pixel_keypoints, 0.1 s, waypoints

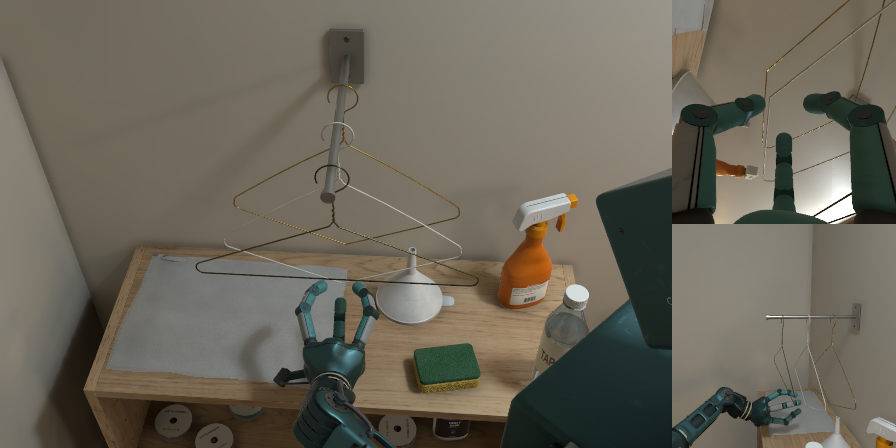R 6 111 1190, 8 -81 58, -4 -58 -81, 45, tips 0 -30 153, 27 15 152, -27 16 152. Camera 1038, -2 -71 -70

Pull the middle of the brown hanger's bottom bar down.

R494746479501638468500617469t500505500i496497500m504498500
